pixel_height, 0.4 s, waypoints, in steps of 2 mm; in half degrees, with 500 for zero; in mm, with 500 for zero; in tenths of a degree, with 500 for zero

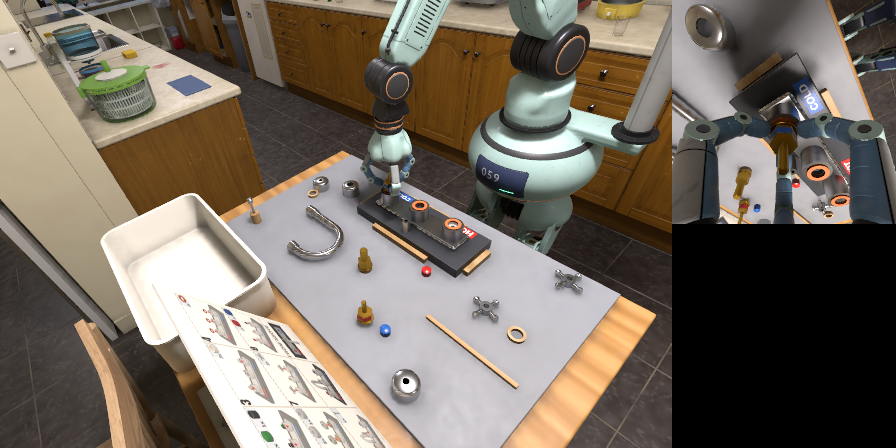R 68 519 703, 0 100 -1, 91 0 -41, 32, tips 0 -25 132, 20 12 133, -20 12 133. Base. Camera 1472, -8 66 75, 99 12 0

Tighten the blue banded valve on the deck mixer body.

R389186477500500500490t500506500i496497500m504497500 B500500500
